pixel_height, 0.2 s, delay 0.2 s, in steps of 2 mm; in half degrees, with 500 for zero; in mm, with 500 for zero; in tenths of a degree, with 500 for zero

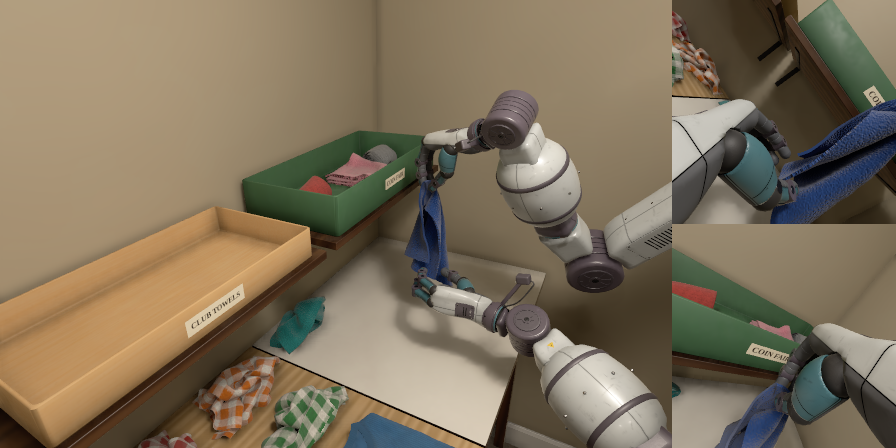R 203 336 955, -17 94 30, -45 -35 82, 3, tips 21 48 152, 30 71 153, 6 72 153. L 215 556 906, -14 3 99, 99 0 14, 34, tips 21 -31 153, 30 -85 155, 6 -85 154. Base. Camera 1518, -2 41 91, 100 5 0

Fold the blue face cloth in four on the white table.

R429181591500500500497t501506498i500496499m500499499 L425271481500500500499t500500500i500500500m500500500 B500500500
